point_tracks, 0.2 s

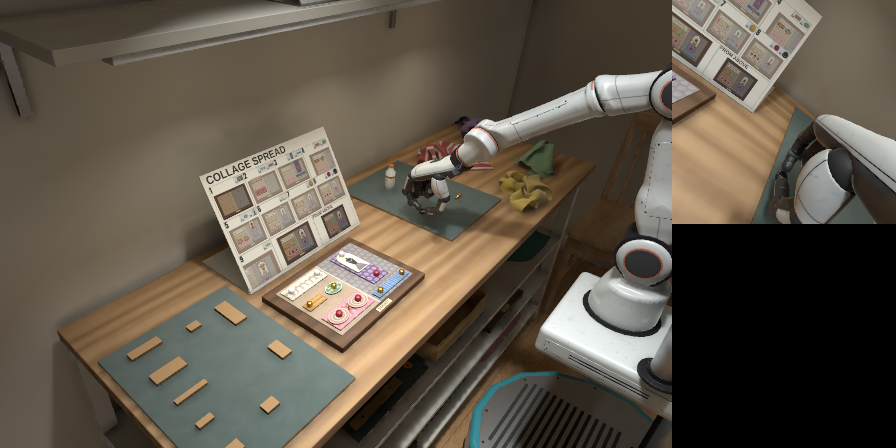R 251 -35 1424, -2 83 55, -74 -39 55, 3, tips 25 49 155, 25 83 157, 9 64 89, -15 61 79, -31 59 72. Base. Camera 790, 3 -84 -54
0: (427.2, 173.9, 1.357)
1: (425.3, 212.4, 1.417)
2: (418.5, 209.3, 1.430)
3: (0.025, 0.049, 0.155)
4: (0.025, 0.083, 0.157)
5: (0.009, 0.064, 0.089)
6: (-0.015, 0.061, 0.079)
7: (-0.031, 0.059, 0.072)
base: (0.000, 0.000, 0.000)

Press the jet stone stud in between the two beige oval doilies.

0: (419.7, 181.5, 1.319)
1: (417.6, 220.8, 1.379)
2: (411.7, 218.1, 1.390)
3: (0.025, 0.057, 0.151)
4: (0.027, 0.074, 0.153)
6: (-0.014, 0.061, 0.079)
7: (-0.031, 0.059, 0.073)
